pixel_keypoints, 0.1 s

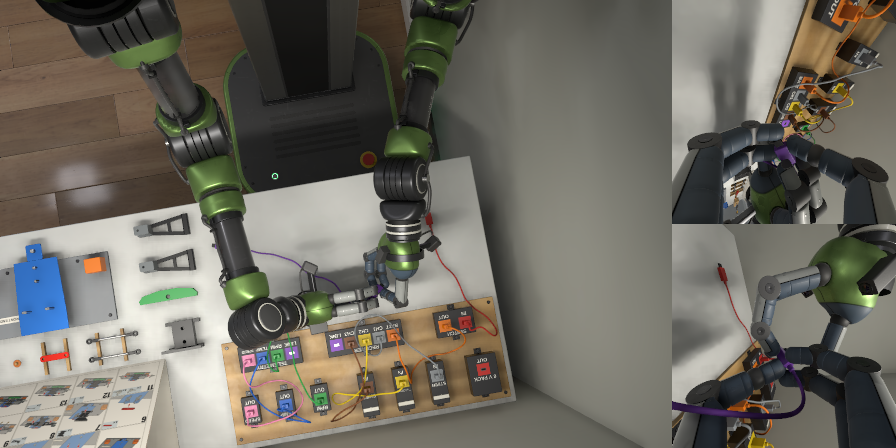R 76 127 1268, 97 -19 15, 14 -4 -99, 0, tips 0 -7 129, 12 10 131, -12 1 128. L 81 124 1282, -24 66 71, 38 74 -55, 4, tips 0 11 129, 12 -8 130, -12 -12 130. Base. Camera 1401, 0 -8 -100

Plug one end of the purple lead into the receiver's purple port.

R476624500t500518485i500482490m500490493 L563538500545605501541594499t500496498i500501500m500506497 B500500500
